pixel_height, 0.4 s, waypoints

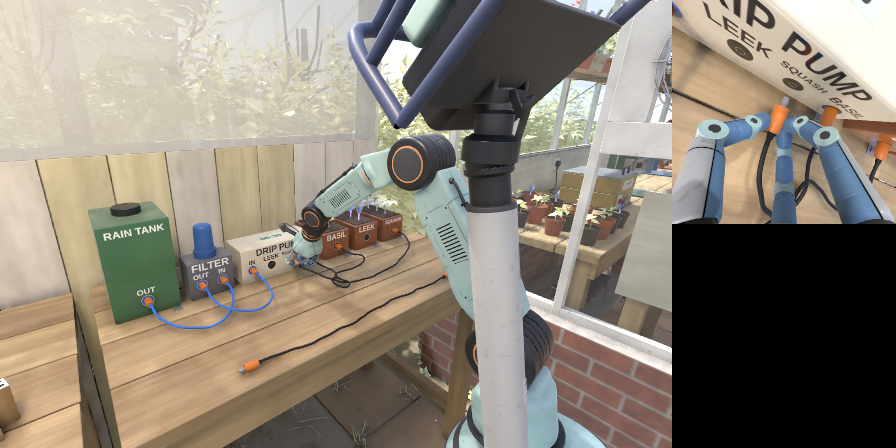R -108 474 1013, -26 83 50, 79 -11 60, 7, tips 0 -25 145, 7 2 148, -2 2 145. Base. Camera 527, 0 32 95, 100 -1 0

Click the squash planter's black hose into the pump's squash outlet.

R297260053501500500519t500525488i465482468m528483473 B500500500
